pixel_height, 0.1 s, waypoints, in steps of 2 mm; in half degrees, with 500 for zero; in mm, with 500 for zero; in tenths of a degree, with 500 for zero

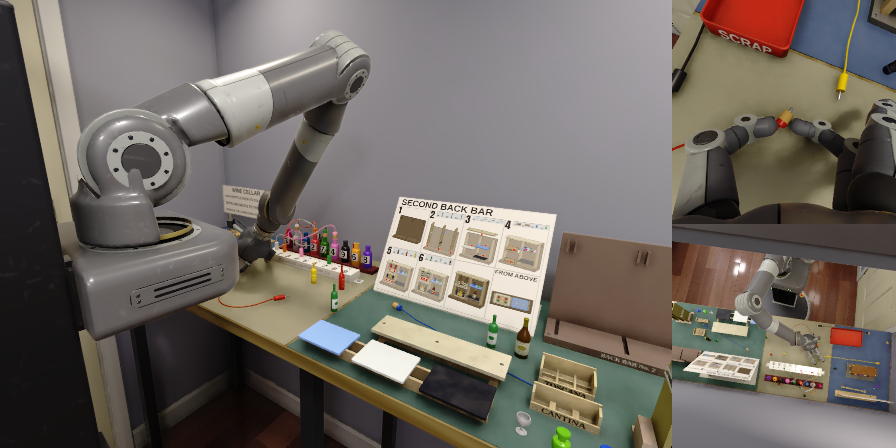R -298 402 967, -52 81 29, 34 -11 93, 16, tips 0 -21 158, 30 118 163, 0 19 160, -30 124 157. Base. Camera 1275, 0 25 97, 100 -1 0

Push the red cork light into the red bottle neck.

R236270441500500500511t500492500i500507493m500508500r500500500 B500500500
